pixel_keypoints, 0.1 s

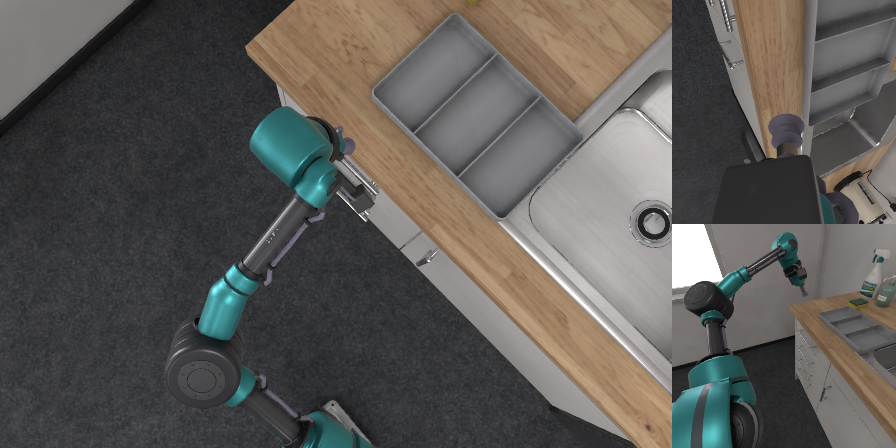R 16 -109 955, 39 -9 92, 51 -80 -30, 40. Camera 2017, 0 -12 -99

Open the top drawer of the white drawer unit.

R455378547491394537508341531
